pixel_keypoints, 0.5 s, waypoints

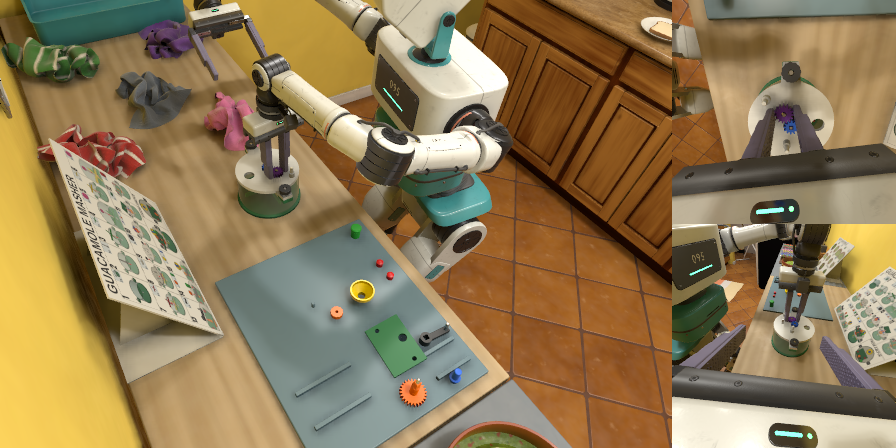R -235 -388 1187, 46 87 -16, -84 38 -39, 128. L -142 -131 1149, -5 65 75, -78 45 -45, 32. Base. Camera 893, 6 -66 -75

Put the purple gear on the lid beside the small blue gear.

R384206500 L438358500429426497452410503 B500500500
